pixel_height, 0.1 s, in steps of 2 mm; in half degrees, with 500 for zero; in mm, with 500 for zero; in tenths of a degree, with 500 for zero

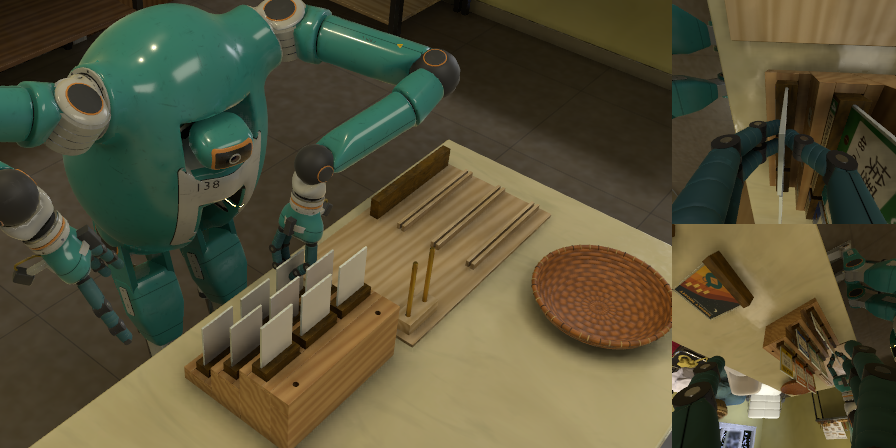R -271 931 930, 46 88 14, -31 1 95, 126, tips 0 -75 146, 12 74 147, -12 74 147. L -26 1159 1243, -15 98 -13, 76 4 -65, 0, tips 0 7 145, 12 -8 146, -12 -8 146. Base. Camera 2025, 3 64 77, 100 -5 0

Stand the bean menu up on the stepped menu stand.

R115297547t500500500i500500500m500500500 L290273431t500476486i500518491m500518491
